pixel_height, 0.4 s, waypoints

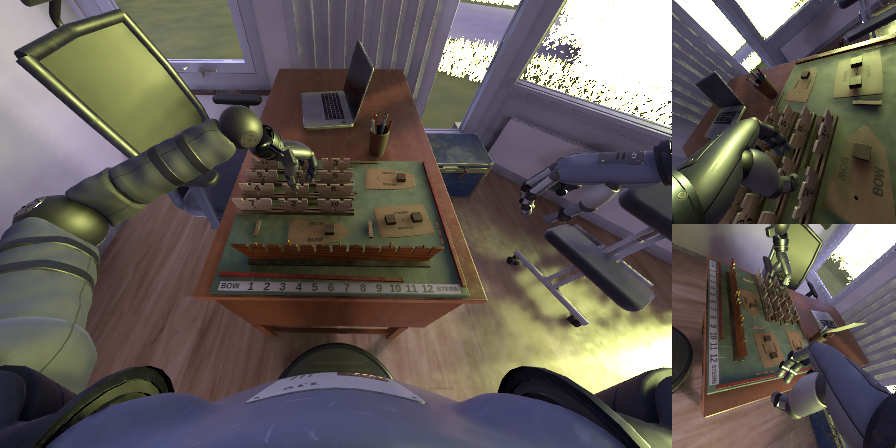R 369 317 250, 0 100 0, -76 0 66, 20, tips 15 29 125, 24 64 125, 6 64 125, -10 40 66, -21 39 60. L -88 425 440, 0 100 0, -67 0 -74, 34, tips 15 -20 125, 24 -69 126, 6 -69 126, -10 -40 66, -22 -39 60. Base. Head 0 54. Camera 568, 0 82 58, 100 0 0

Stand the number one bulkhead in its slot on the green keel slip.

R540211251500500500499t500500500i500500500m500500500r500500500l500500500 L295169143500467500472t501479495i499515497m500514497r500499498l501499498 B500500500
